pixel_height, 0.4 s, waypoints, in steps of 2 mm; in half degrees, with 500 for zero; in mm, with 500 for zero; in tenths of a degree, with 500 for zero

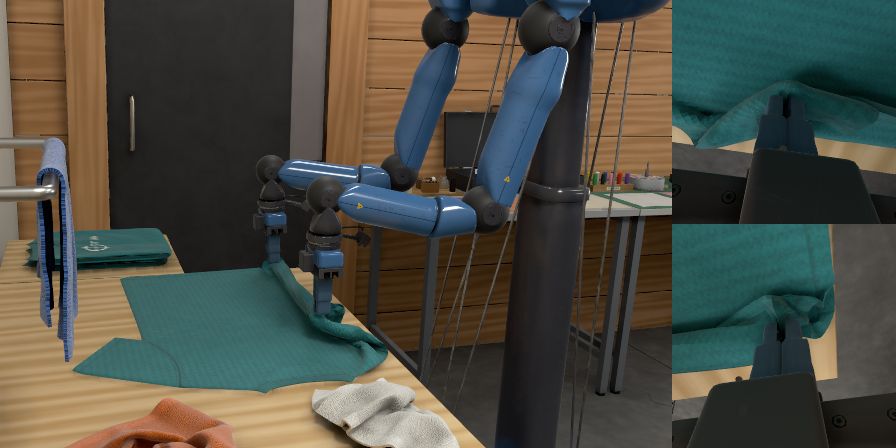R -136 538 1870, 5 100 2, -32 0 95, 5. L -6 510 1433, 0 100 0, -32 0 95, 4. Base. Camera 1384, 1 23 97, 100 -4 0

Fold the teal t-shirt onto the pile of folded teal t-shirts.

R272256423500500500502 L321306437500500500496
